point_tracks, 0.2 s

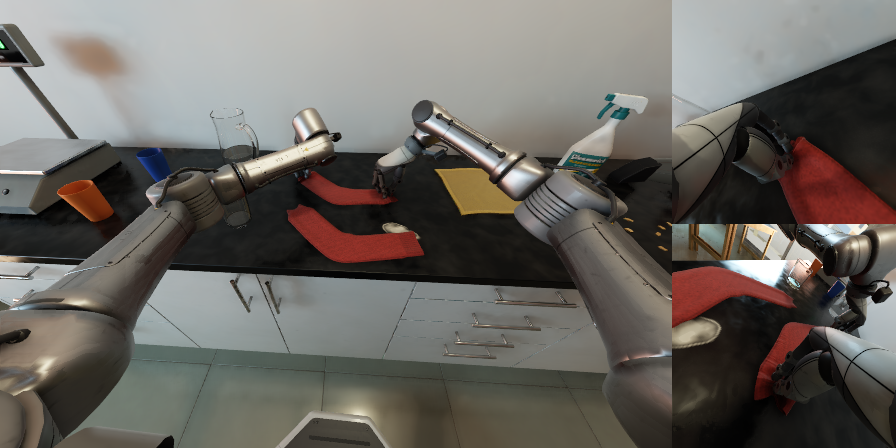R 160 -101 722, 1 72 69, -100 3 -2, 0, tips 17 40 135, 26 54 136, 6 53 135, -11 51 132. L -108 -176 806, -1 73 69, 49 60 -63, 1, tips 18 -46 131, 24 -62 134, 6 -65 134, -11 -63 131. Base. Head 5 43. Camera 583, 0 -73 -69
0: (390.7, 157.3, 0.639)
1: (387.6, 191.6, 0.722)
2: (381.4, 191.8, 0.722)
3: (0.017, 0.040, 0.135)
4: (0.026, 0.054, 0.136)
5: (0.006, 0.053, 0.135)
6: (-0.011, 0.051, 0.132)
10: (301.7, 141.4, 0.723)
11: (306.1, 175.4, 0.799)
12: (303.7, 172.6, 0.812)
13: (0.018, -0.046, 0.131)
14: (0.024, -0.062, 0.134)
15: (0.006, -0.065, 0.134)
16: (-0.011, -0.063, 0.131)
base: (0.000, 0.000, 0.000)
head: (0.081, 0.751)

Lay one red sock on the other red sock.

0: (391.7, 151.1, 0.626)
1: (388.3, 186.8, 0.710)
2: (382.0, 187.0, 0.709)
3: (0.018, 0.058, 0.129)
4: (0.023, 0.044, 0.132)
5: (0.006, 0.050, 0.134)
10: (301.4, 135.4, 0.710)
11: (305.9, 170.5, 0.786)
12: (303.6, 167.9, 0.799)
13: (0.017, -0.048, 0.130)
14: (0.023, -0.059, 0.133)
15: (0.006, -0.064, 0.134)
16: (-0.011, -0.062, 0.131)
head: (0.083, 0.750)
